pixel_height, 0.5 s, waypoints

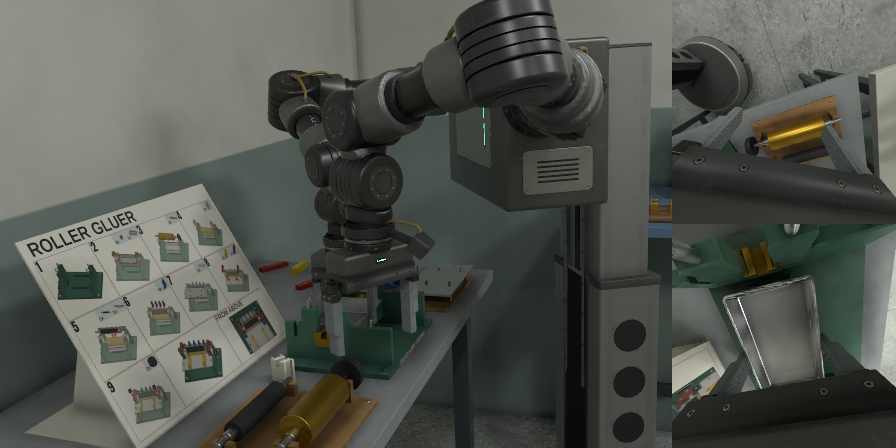R -11 470 1363, 0 100 0, 93 0 -38, 90. L 27 365 975, 0 100 0, -82 0 -57, 110. Base. Camera 527, -1 21 98, 100 7 0

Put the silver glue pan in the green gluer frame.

R346319046500499500488 L373333162 B500500500
